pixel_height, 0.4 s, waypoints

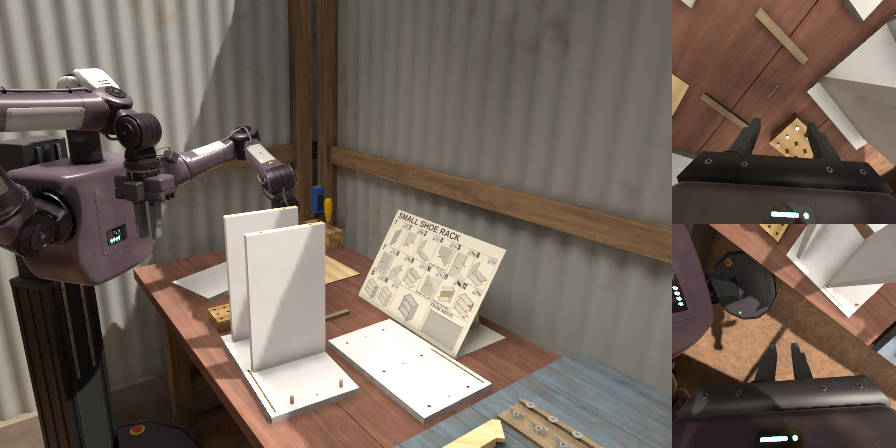R -383 340 979, 0 100 -1, 96 -1 -28, 20. L -136 588 1323, 1 100 -2, -32 -1 -95, 66. Base. Camera 711, 0 31 95, 100 -1 0

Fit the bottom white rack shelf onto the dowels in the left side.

R149231371 L287274122 B499493522
